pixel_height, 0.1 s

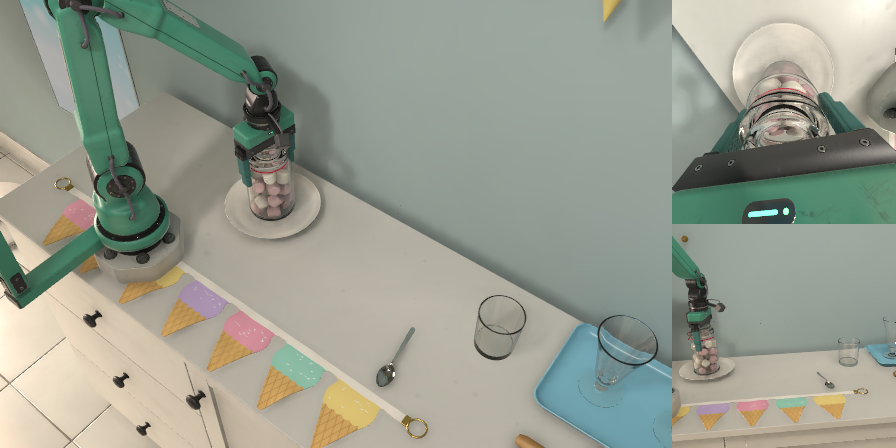R -136 948 1000, 0 100 0, -74 0 -67, 95. Camera 1066, 0 74 67, 100 0 0

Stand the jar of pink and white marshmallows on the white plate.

R267167116500500500488
